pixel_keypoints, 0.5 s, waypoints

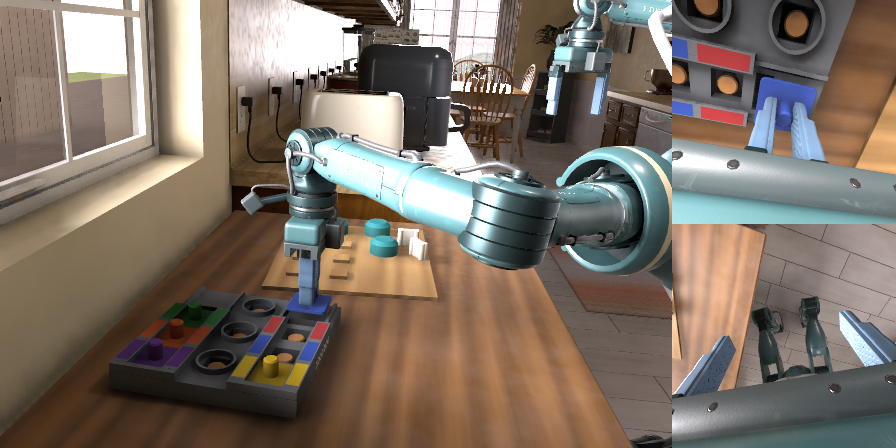R 493 -238 1226, -4 95 30, 92 -8 39, 110. L -39 100 863, -5 95 30, 21 -29 94, 17. Base. Camera 416, 4 -95 -30

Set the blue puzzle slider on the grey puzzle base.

R746236500 L473499507474605514466626498 B500500500
